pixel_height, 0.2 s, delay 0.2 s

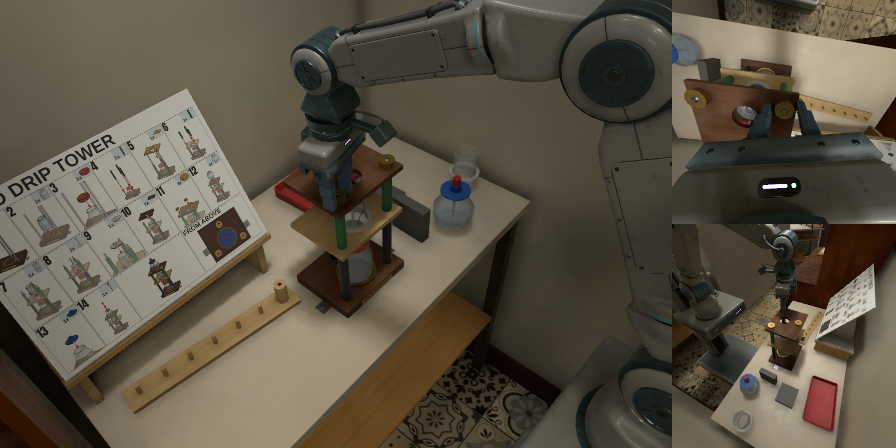R -36 558 628, 0 100 0, -51 0 -86, 37. Camera 844, -5 70 71, 100 7 0

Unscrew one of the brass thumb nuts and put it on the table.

R336193286500606499500
